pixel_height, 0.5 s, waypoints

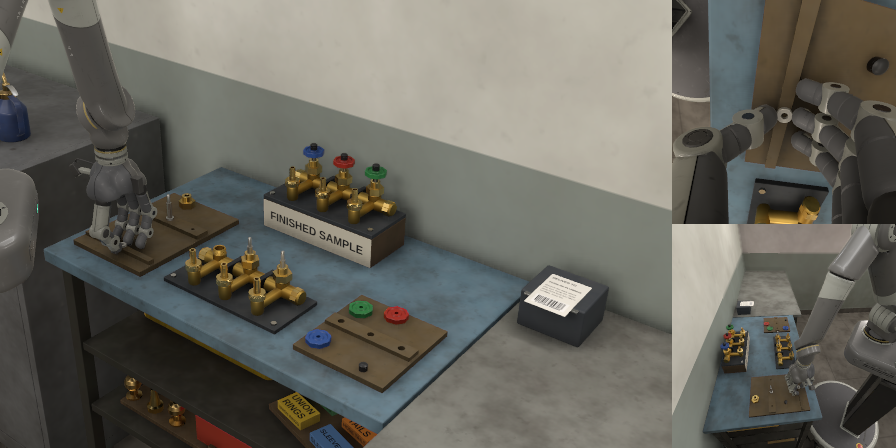R -407 880 1542, 1 100 1, 47 -2 88, 14, tips 0 -19 175, 30 20 177, 0 18 177, -30 20 177. Base. Camera 917, 1 48 88, 100 -2 0

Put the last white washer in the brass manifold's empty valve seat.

R121238036500500500486t500507499i500496501m500495499r500496500 B500500499
